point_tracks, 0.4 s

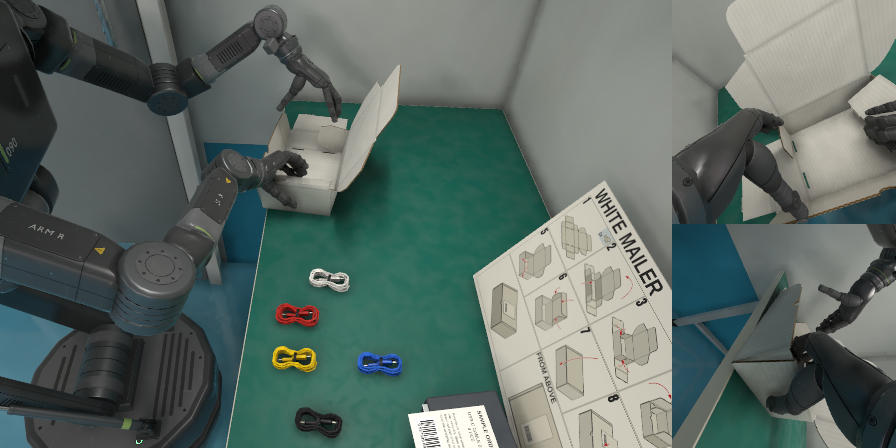R -97 -80 1039, 59 48 65, 3 -82 57, 68, tips 15 6 124, 21 89 125, 4 88 125, -12 83 121, -27 86 109. L -61 -268 1120, -9 83 55, -99 -11 0, 96, tips 12 30 114, 21 -106 124, 4 -107 125, -13 -107 121, -28 -104 102. Base. Camera 1533, 4 -70 -71
0: (255.0, 157.6, 0.961)
1: (290.6, 203.1, 1.014)
2: (293.8, 173.0, 1.064)
3: (0.015, 0.006, 0.124)
4: (0.021, 0.089, 0.125)
5: (0.004, 0.088, 0.125)
6: (-0.012, 0.083, 0.121)
7: (-0.027, 0.086, 0.109)
10: (313.3, 63.0, 1.053)
11: (286.4, 110.5, 1.120)
12: (333.6, 115.8, 1.120)
13: (0.012, 0.030, 0.114)
14: (0.021, -0.106, 0.124)
15: (0.004, -0.107, 0.125)
16: (-0.013, -0.107, 0.121)
17: (-0.028, -0.104, 0.102)
base: (0.000, 0.000, 0.000)

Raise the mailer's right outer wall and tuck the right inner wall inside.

0: (255.2, 157.7, 0.961)
1: (290.8, 202.9, 1.015)
2: (293.9, 173.5, 1.064)
3: (0.015, 0.008, 0.124)
5: (0.004, 0.086, 0.125)
6: (-0.012, 0.084, 0.121)
10: (316.8, 73.5, 1.071)
11: (288.3, 118.7, 1.136)
12: (334.7, 125.4, 1.140)
13: (0.012, 0.031, 0.114)
15: (0.004, -0.106, 0.125)
